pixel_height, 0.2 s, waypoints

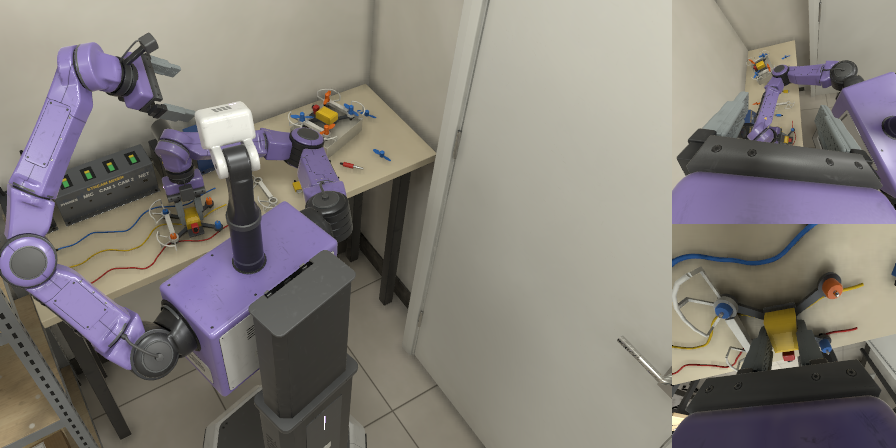R -351 1282 1144, 8 98 -19, 93 0 38, 35. L -290 805 1041, 59 63 51, 35 37 -86, 94. Base. Camera 1318, 1 75 66, 100 -2 0

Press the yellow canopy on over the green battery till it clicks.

R191216034500500499465 L178091512500500500500 B500500500
